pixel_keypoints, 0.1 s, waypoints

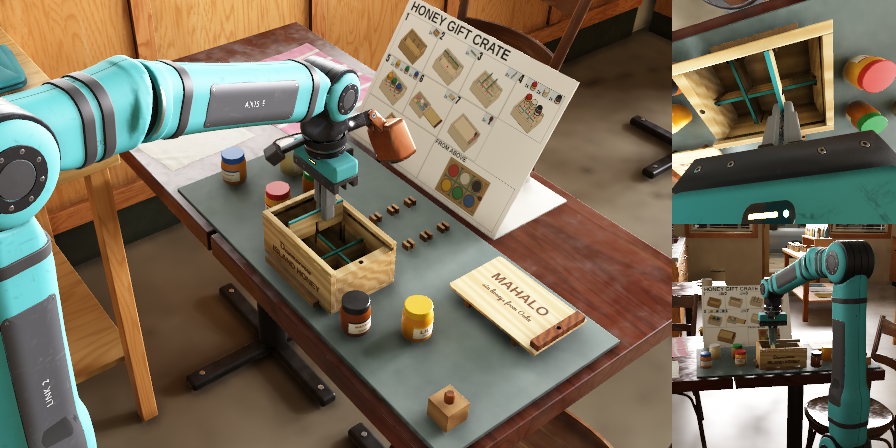R -18 -22 1352, -1 78 62, -60 -50 62, 3. Camera 934, 1 -78 -63

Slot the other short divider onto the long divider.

R488404510491497511485489508
